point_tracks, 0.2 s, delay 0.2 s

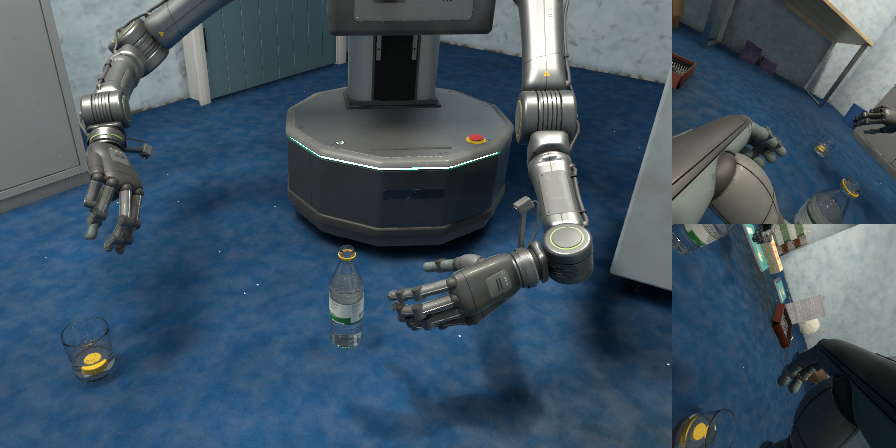R -403 23 997, -31 95 -6, 73 20 -66, 70, tips 18 12 148, 28 99 149, 8 100 149, -12 48 78, -26 47 71. L 134 99 966, -74 10 67, 58 -41 70, 96, tips 18 1 148, 25 -113 149, 5 -113 149, -15 -113 144, -32 -111 128. Camera 772, 0 -86 -51
0: (126.3, 171.2, 1.004)
1: (91.5, 230.8, 1.027)
2: (115.5, 242.0, 0.968)
3: (0.018, 0.012, 0.148)
4: (0.028, 0.099, 0.149)
5: (0.008, 0.100, 0.149)
6: (-0.012, 0.048, 0.078)
7: (-0.026, 0.047, 0.071)
10: (479.1, 279.2, 0.886)
11: (430.4, 265.7, 1.007)
12: (397.2, 298.9, 0.925)
13: (0.018, 0.001, 0.148)
14: (0.025, -0.113, 0.149)
15: (0.005, -0.113, 0.149)
16: (-0.015, -0.113, 0.144)
17: (-0.032, -0.111, 0.128)

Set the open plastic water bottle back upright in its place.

done
